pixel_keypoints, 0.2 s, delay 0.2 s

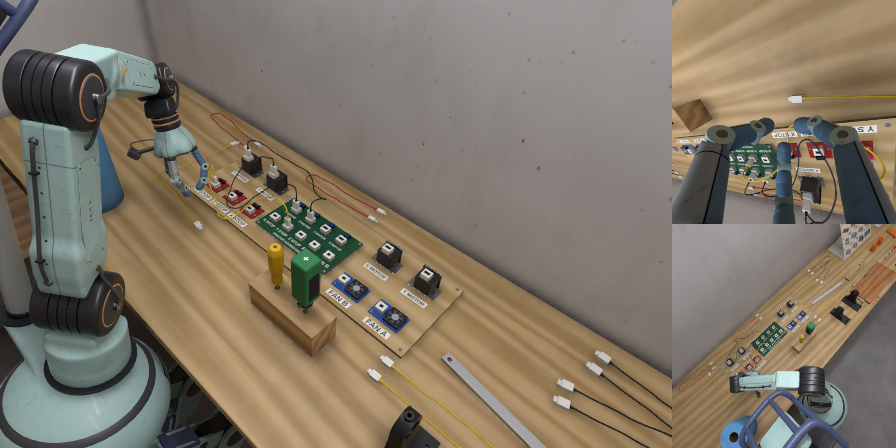R -354 -88 1089, 16 87 47, 4 -48 88, 27, tips 0 -21 146, 19 11 147, -19 11 147. Base. Camera 1679, 4 -73 -69

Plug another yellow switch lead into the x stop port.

R332378532349452514353444522t500500500i500500500m500499499 B500500500
